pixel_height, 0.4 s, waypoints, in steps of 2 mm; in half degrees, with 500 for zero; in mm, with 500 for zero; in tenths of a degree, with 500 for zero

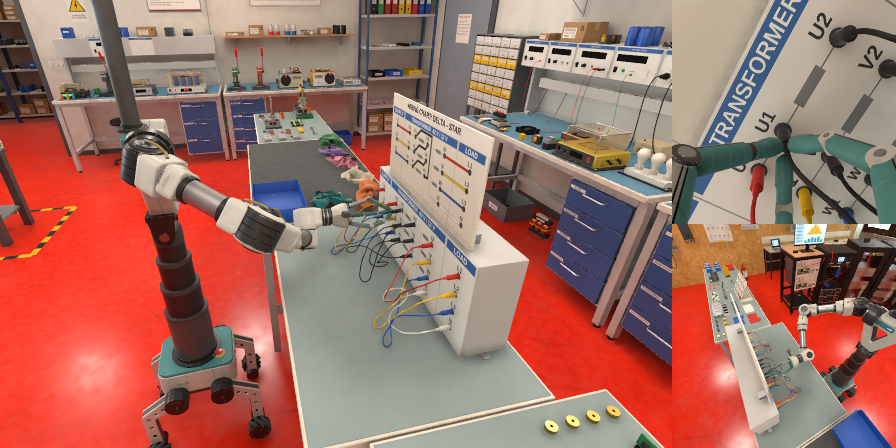R 174 595 1185, 98 3 22, -3 100 0, 6, tips 0 -8 200, 9 5 200, -8 5 200. Base. Camera 1619, -1 48 88, 100 1 0

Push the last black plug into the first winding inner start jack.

R390209514500500500494t500511497i489494497m511493497 B500499500
